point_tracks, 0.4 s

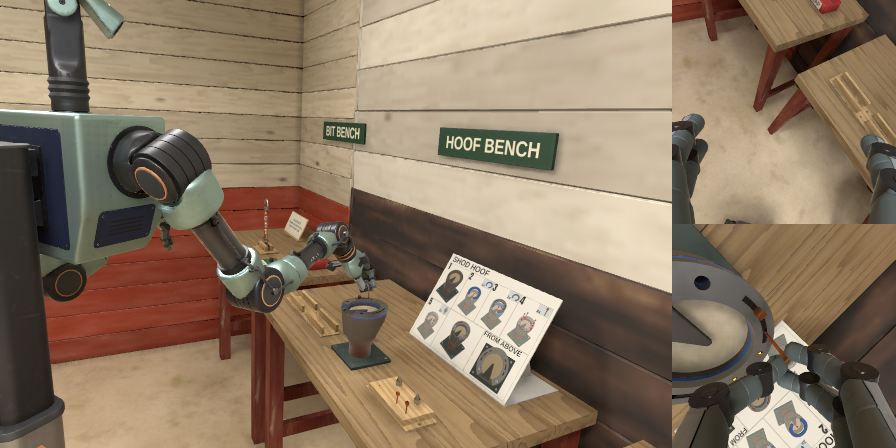R 101 183 1339, 47 66 59, 10 -70 71, 0, tips 0 -6 144, 12 9 147, -12 0 143. L -473 54 1443, 29 61 74, 96 -15 -25, 126, tips 0 75 145, 12 -74 147, -12 -74 147. Base. Camera 675, 4 -97 -22
0: (350.9, 259.9, 1.269)
1: (368.8, 287.2, 1.332)
2: (369.1, 281.9, 1.347)
3: (0.000, -0.006, 0.144)
4: (0.012, 0.009, 0.147)
5: (-0.012, 0.000, 0.143)
10: (166.5, 216.7, 1.355)
11: (207.8, 236.6, 1.425)
12: (168.1, 243.2, 1.462)
13: (0.000, 0.075, 0.145)
14: (0.012, -0.074, 0.147)
15: (-0.012, -0.074, 0.147)
base: (0.000, 0.000, 0.000)

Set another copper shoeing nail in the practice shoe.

0: (350.7, 260.7, 1.269)
1: (368.6, 288.0, 1.332)
2: (368.9, 282.6, 1.346)
3: (0.000, 0.009, 0.136)
4: (0.012, -0.012, 0.136)
5: (-0.012, -0.007, 0.139)
10: (166.5, 216.6, 1.355)
11: (207.8, 236.5, 1.424)
12: (168.1, 243.1, 1.461)
13: (0.000, 0.074, 0.146)
14: (0.012, -0.073, 0.146)
15: (-0.012, -0.073, 0.147)
